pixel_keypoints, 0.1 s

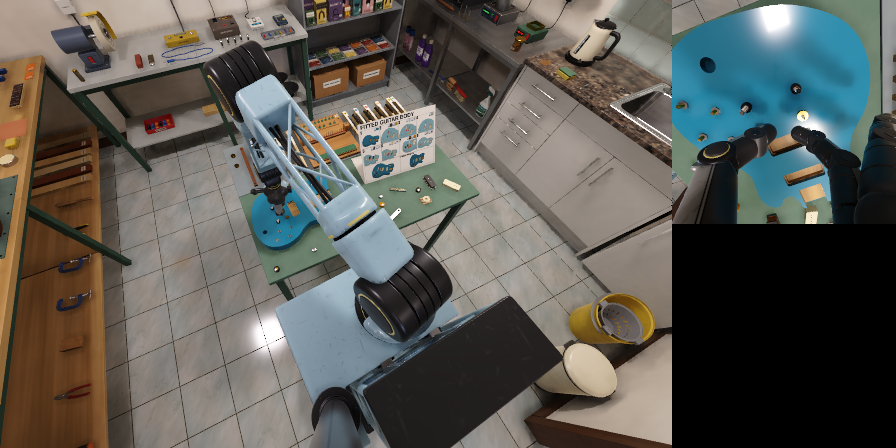R -248 -82 1224, 1 43 90, -5 -90 43, 18, tips 0 -22 176, 30 119 162, 0 20 178, -30 124 157. Camera 1118, 0 -49 -87

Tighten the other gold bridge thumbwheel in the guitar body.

R442452499447478499445469498t500500500i500506494m500500500r500499501
